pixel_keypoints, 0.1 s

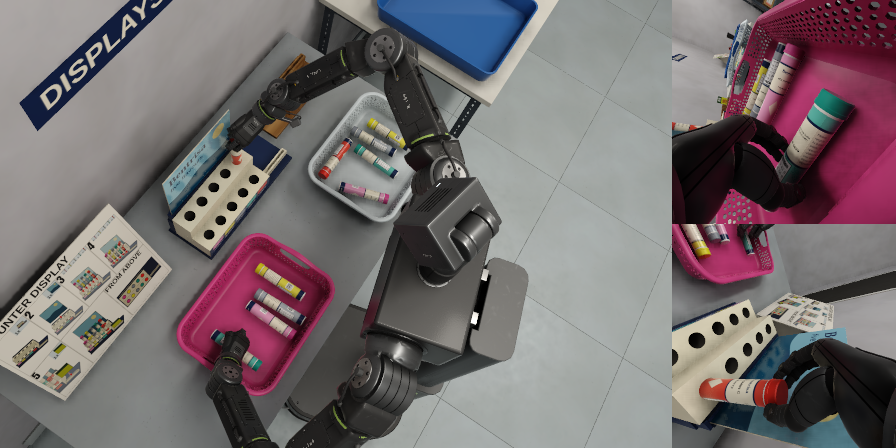R -261 -220 1560, -55 5 83, -50 78 -38, 25, tips 13 20 104, 21 57 105, 6 57 105, -8 34 48, -18 34 43. L -276 322 1574, -45 11 89, -55 75 -37, 35, tips 13 -15 105, 20 -63 106, 5 -63 105, -8 -33 55, -18 -33 50. Base. Camera 1641, 14 -35 -93

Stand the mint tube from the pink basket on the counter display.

R420363505404369503397381507t502519494i498489497m500491496r500500501l500500500 L410686500t500500500i500499500l500500500
